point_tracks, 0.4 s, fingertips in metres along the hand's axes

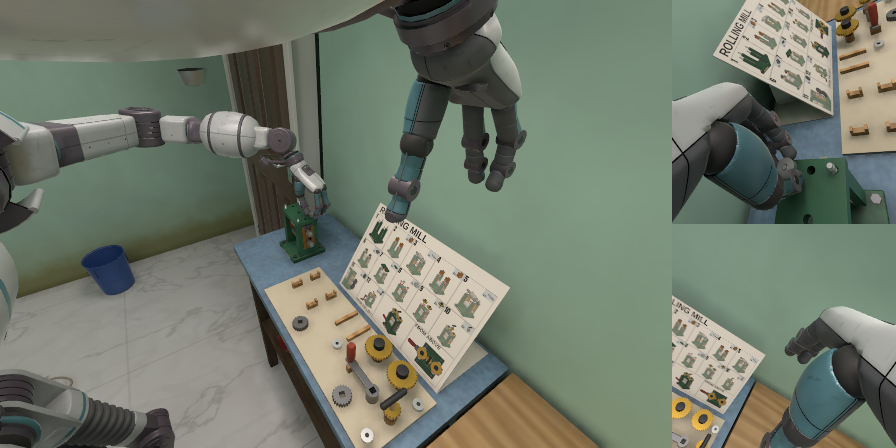R 122 -40 337, 1 83 56, 83 -32 45, 119, tips 21 -14 152, 30 130 154, 6 130 155. L -82 -44 1035, 1 83 56, -86 -28 44, 12, tips 30 -43 152, 34 -77 154, 8 -73 153. Camera 721, -1 -83 -56
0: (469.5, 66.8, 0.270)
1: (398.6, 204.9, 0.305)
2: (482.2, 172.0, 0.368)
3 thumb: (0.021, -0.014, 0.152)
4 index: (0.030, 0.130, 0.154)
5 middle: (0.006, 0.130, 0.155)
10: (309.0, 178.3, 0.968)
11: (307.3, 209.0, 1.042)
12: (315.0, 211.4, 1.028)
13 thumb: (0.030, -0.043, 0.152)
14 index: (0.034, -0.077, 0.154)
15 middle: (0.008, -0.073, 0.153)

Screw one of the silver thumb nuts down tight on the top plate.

0: (469.7, 67.1, 0.270)
1: (398.7, 205.2, 0.305)
2: (482.4, 172.3, 0.368)
10: (309.2, 178.4, 0.967)
11: (307.6, 209.1, 1.041)
12: (315.2, 211.5, 1.027)
13 thumb: (0.030, -0.041, 0.152)
14 index: (0.034, -0.078, 0.154)
15 middle: (0.008, -0.074, 0.153)
